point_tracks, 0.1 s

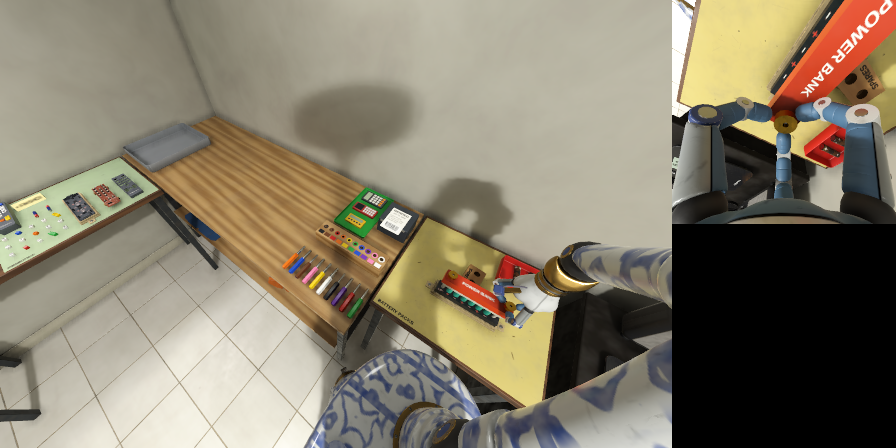R 469 228 609, 1 63 77, 52 -66 54, 30, tips 0 -23 132, 20 11 133, -20 11 132. Base. Camera 1505, 0 -63 -77
0: (538.5, 289.2, 0.516)
1: (506.7, 315.2, 0.595)
2: (508.7, 299.3, 0.622)
3: (0.000, -0.023, 0.132)
4: (0.020, 0.011, 0.133)
5: (-0.020, 0.011, 0.132)
base: (0.000, 0.000, 0.000)

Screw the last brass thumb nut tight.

0: (538.6, 289.0, 0.515)
1: (511.9, 316.5, 0.592)
2: (503.8, 297.9, 0.624)
3: (0.000, -0.024, 0.133)
5: (-0.020, 0.010, 0.132)
